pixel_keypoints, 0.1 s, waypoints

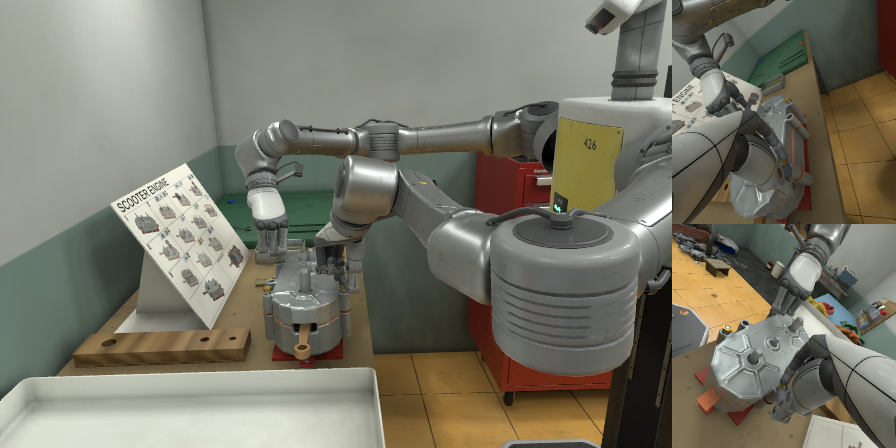R -117 73 960, 3 95 31, 24 29 -92, 0, tips 18 39 122, 19 63 123, 7 47 76, -11 44 67. L 16 113 819, 4 96 28, 43 24 -87, 0, tips 18 -39 121, 20 -62 123, 7 -47 77, -11 -43 69. Base. Camera 1243, -4 -95 -30

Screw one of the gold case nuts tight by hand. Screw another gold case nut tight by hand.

R438467502446548503439554499t501509497i501491496m500500496r500501496 L504495498505597499507590500t501493498i501508497m500500497r500500496 B500500500
